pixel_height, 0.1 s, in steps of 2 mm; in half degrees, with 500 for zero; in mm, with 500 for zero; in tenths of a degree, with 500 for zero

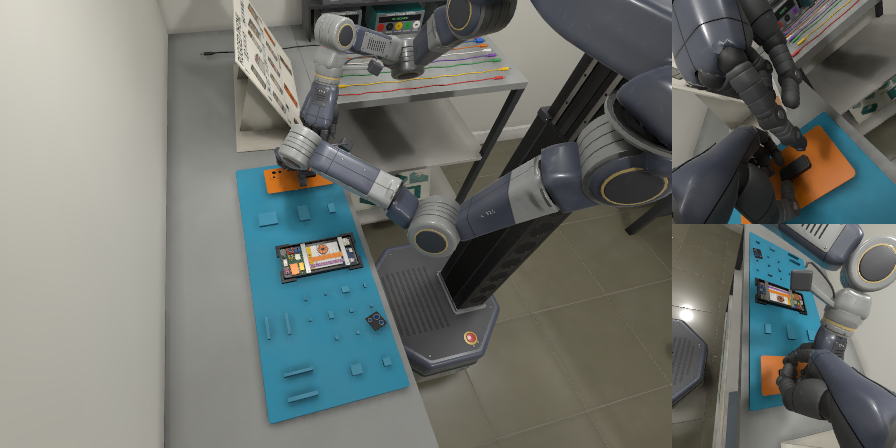R 10 624 701, 7 98 18, -34 19 -92, 0, tips 33 78 94, 29 110 121, 5 40 64, -10 37 59, -22 38 55. L -55 700 637, 0 100 0, 24 0 -97, 11, tips 18 -28 107, 18 -65 108, 6 -43 74, -10 -40 66, -21 -39 59. Base. Camera 1518, 4 82 57, 100 -5 0

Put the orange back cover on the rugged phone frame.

Rt500500500i500500500m500499500r500500500l500500501 L299175409500500500493t500495500i500505500m500500500r500500500l500500500 B500500500
